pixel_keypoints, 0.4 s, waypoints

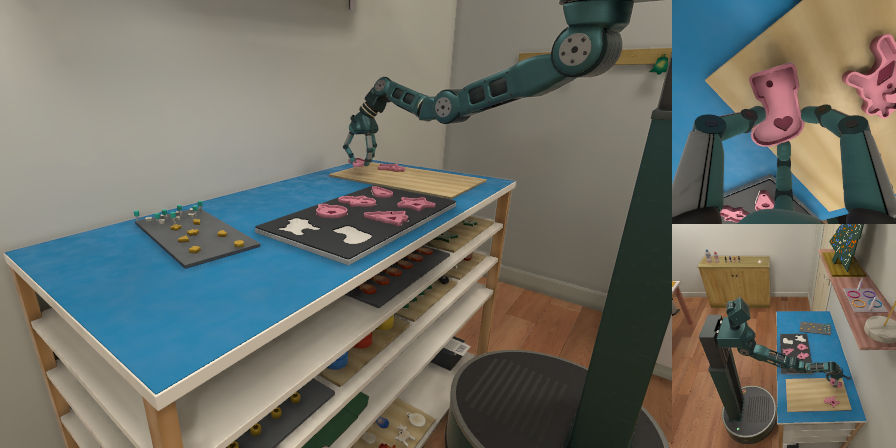R 94 -220 1401, 1 94 35, 98 7 -20, 47, tips 0 -33 152, 27 16 152, -27 16 152. Base. Camera 1115, -1 -94 -34

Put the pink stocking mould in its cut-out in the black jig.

R530349491521402489536403494t500505498i492496498m507496497
